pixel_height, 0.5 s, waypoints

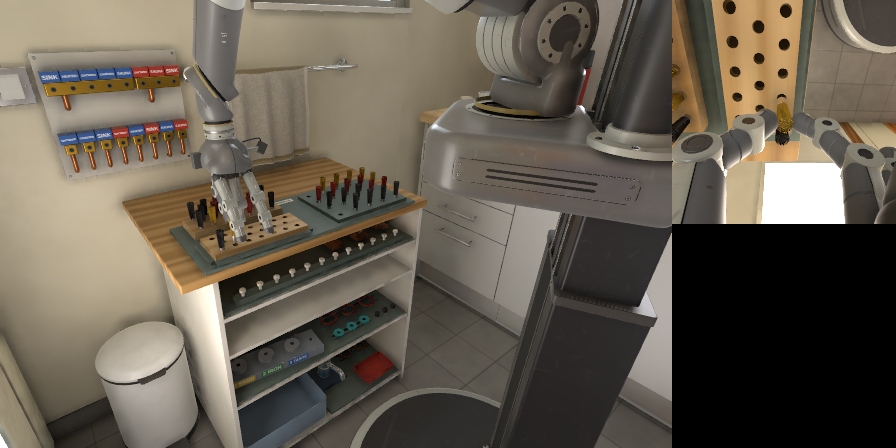R -226 381 790, 4 100 -4, 60 -5 -79, 12, tips 0 -18 176, 30 110 168, 0 17 178, -30 110 168. Base. Camera 485, 0 45 89, 100 -1 0

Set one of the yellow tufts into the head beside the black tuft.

R232217098500500500488t500503499i500500500m500494498r500500500 B500500500
